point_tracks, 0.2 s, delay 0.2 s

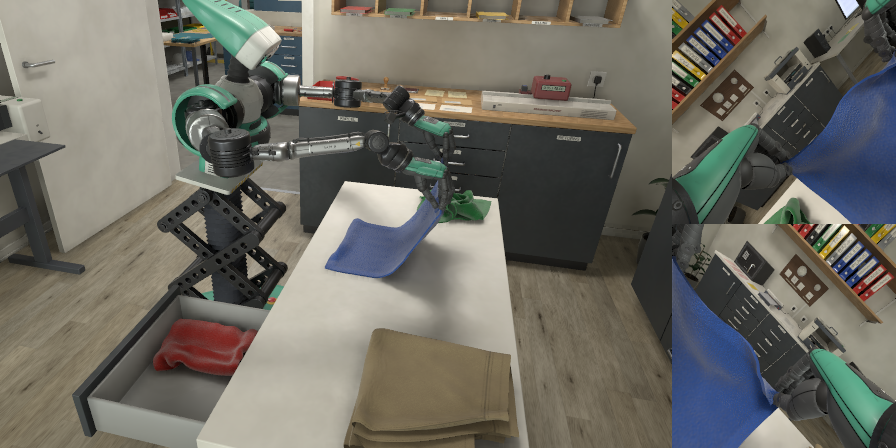R 250 -53 1193, 31 88 37, 95 -28 -11, 1, tips 15 38 125, 21 54 127, 3 54 126, -13 47 122, -28 49 109. L 310 -185 1418, 30 88 37, -82 4 57, 0, tips 15 -47 124, 23 -56 127, 5 -46 124, -12 -47 122, -28 -49 110. Base. Camera 1520, 2 -88 -47
0: (425.9, 155.3, 1.148)
1: (433.5, 202.3, 1.194)
2: (441.8, 199.8, 1.192)
3: (0.015, 0.038, 0.125)
4: (0.021, 0.054, 0.127)
5: (0.003, 0.054, 0.126)
6: (-0.013, 0.047, 0.122)
7: (-0.028, 0.049, 0.109)
10: (433.1, 119.4, 1.373)
11: (439.1, 159.6, 1.424)
12: (445.6, 158.8, 1.412)
13: (0.015, -0.047, 0.124)
14: (0.023, -0.056, 0.127)
15: (0.005, -0.046, 0.124)
16: (-0.012, -0.047, 0.122)
17: (-0.028, -0.049, 0.110)
base: (0.000, 0.000, 0.000)

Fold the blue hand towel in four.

0: (437.6, 156.9, 1.144)
1: (446.4, 203.8, 1.188)
2: (454.4, 201.2, 1.186)
3: (0.019, 0.072, 0.108)
4: (0.019, 0.030, 0.116)
5: (0.005, 0.042, 0.120)
6: (-0.013, 0.048, 0.122)
7: (-0.027, 0.049, 0.109)
10: (442.9, 120.7, 1.368)
11: (450.0, 160.8, 1.417)
12: (456.6, 159.8, 1.405)
13: (0.019, -0.078, 0.108)
14: (0.019, -0.032, 0.117)
15: (0.005, -0.041, 0.121)
